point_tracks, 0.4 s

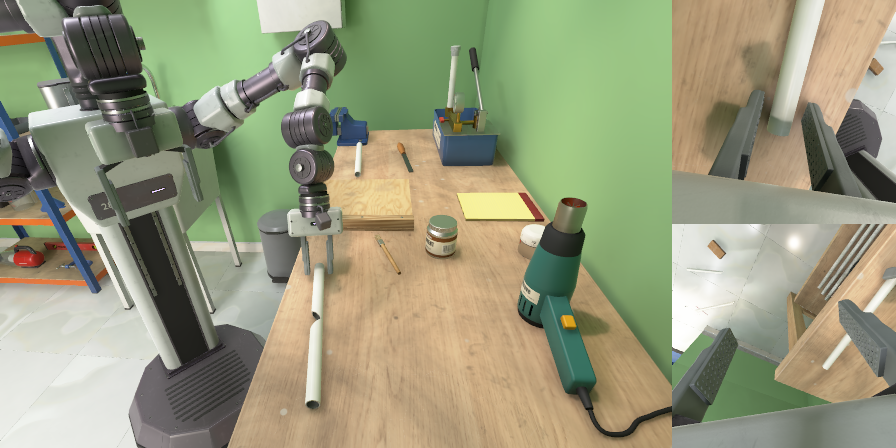R -279 -32 570, 7 85 52, 79 -36 49, 104. L -36 105 764, 6 98 19, -100 5 2, 38. Camera 495, -7 -85 -52
0: (133.8, 129.0, 0.508)
1: (118.5, 216.8, 0.540)
2: (198.6, 190.9, 0.601)
10: (314.5, 217.2, 0.741)
11: (304.8, 272.8, 0.765)
12: (331.7, 271.5, 0.763)

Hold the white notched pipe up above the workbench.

0: (133.6, 128.9, 0.508)
1: (118.4, 216.7, 0.540)
2: (198.5, 190.7, 0.601)
10: (314.4, 221.3, 0.743)
11: (305.1, 276.7, 0.766)
12: (331.9, 275.3, 0.765)
